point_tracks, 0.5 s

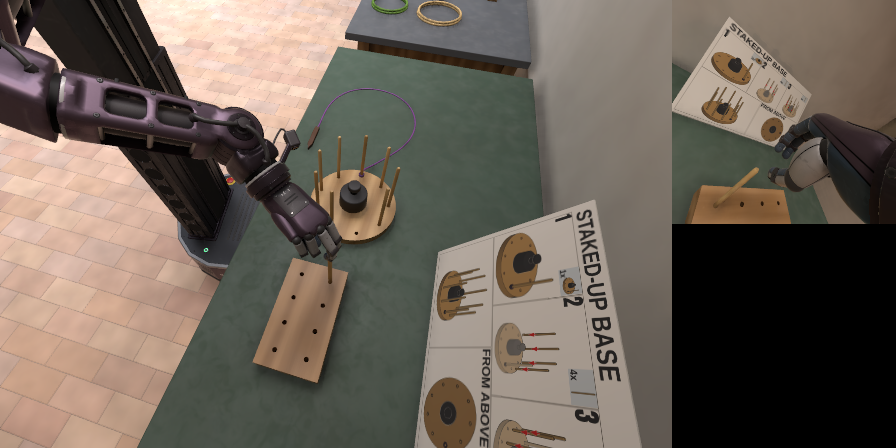R -20 35 482, 23 68 70, 68 40 -61, 19, tips 13 24 104, 20 55 105, 5 55 105, -8 34 55, -18 33 50. Base. Camera 628, 1 -52 -86
0: (297.8, 187.1, 0.398)
1: (314.0, 240.0, 0.494)
2: (330.5, 251.1, 0.470)
3: (0.013, 0.024, 0.104)
4: (0.020, 0.055, 0.105)
5: (0.005, 0.055, 0.105)
6: (-0.008, 0.034, 0.055)
7: (-0.018, 0.033, 0.050)
base: (0.000, 0.000, 0.000)

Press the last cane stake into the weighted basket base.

0: (304.6, 201.0, 0.438)
1: (318.3, 247.4, 0.534)
2: (333.7, 258.0, 0.510)
5: (0.005, 0.056, 0.105)
6: (-0.008, 0.034, 0.056)
